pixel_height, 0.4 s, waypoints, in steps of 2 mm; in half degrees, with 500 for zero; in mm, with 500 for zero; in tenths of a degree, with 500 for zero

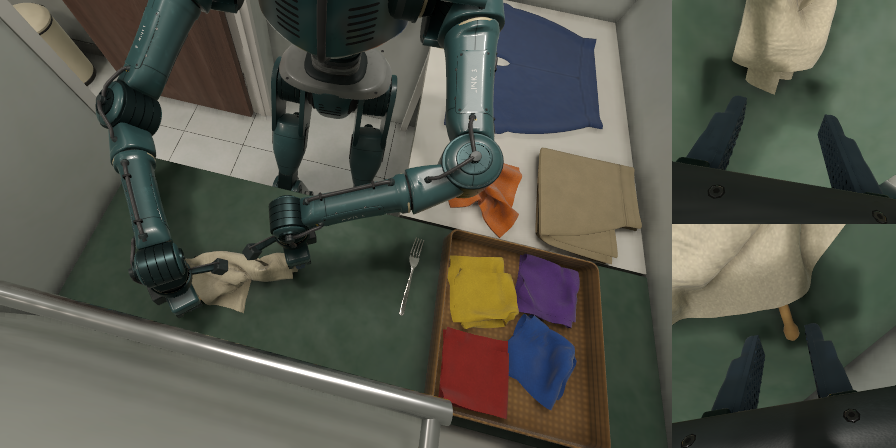R -294 699 89, -17 98 -12, 55 -1 -84, 34. L -59 697 196, 0 100 0, -26 0 97, 59. Base. Camera 1530, 4 93 36, 100 -5 0

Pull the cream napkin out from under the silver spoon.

R187300409501498499497 L296258410500514500491 B500500500
